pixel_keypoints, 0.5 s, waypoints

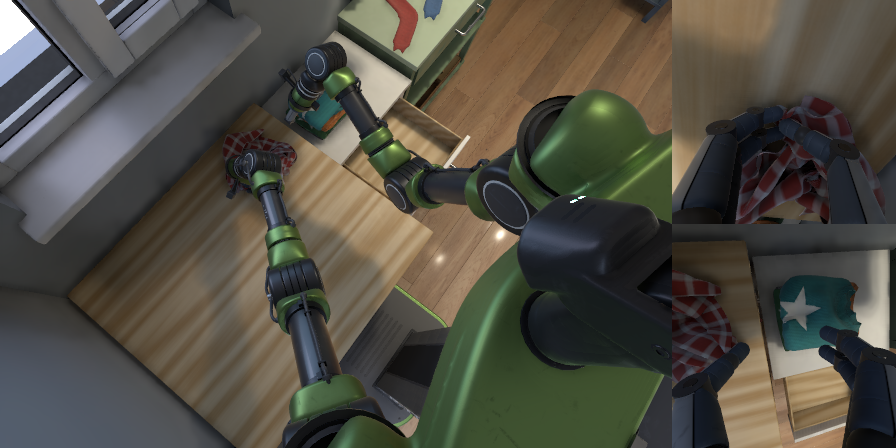R -92 -330 1160, -11 -6 99, 65 -76 2, 77, tips 0 -48 145, 12 47 147, -12 46 147. L -259 -113 1219, -7 26 96, -90 -44 5, 0, tips 0 3 139, 12 -10 144, -12 -6 142. Base. Camera 1918, 3 -28 -96

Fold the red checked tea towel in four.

R468308500454345500479302500t500500500i500500500m500500500 L405418503408439503414444503t500488494i500514494m500511496 B500500500
